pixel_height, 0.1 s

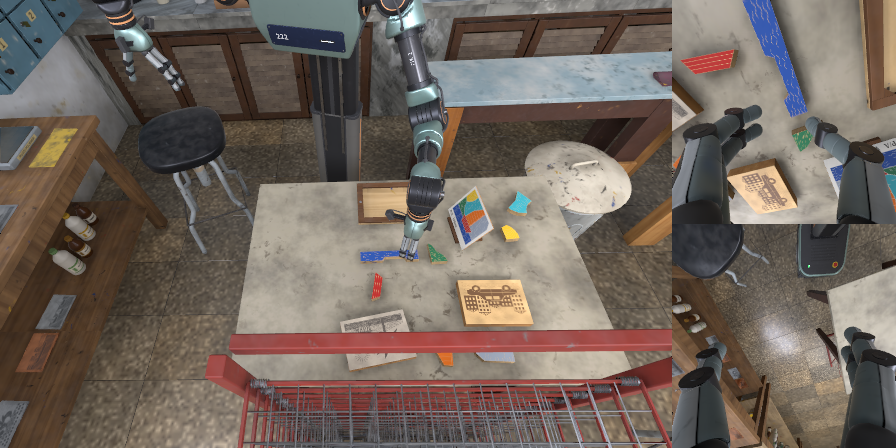R -526 542 863, 0 100 0, 96 0 -29, 126, tips 0 -75 146, 12 74 147, -12 74 147. L 176 865 505, 0 100 -2, 40 2 92, 48, tips 0 33 145, 12 -32 146, -12 -32 146. Base. Camera 968, -4 83 56, 100 5 0

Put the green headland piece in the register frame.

R154079425500500500500 L426246079502518500501t500500500i500500500m500500500 B500500500
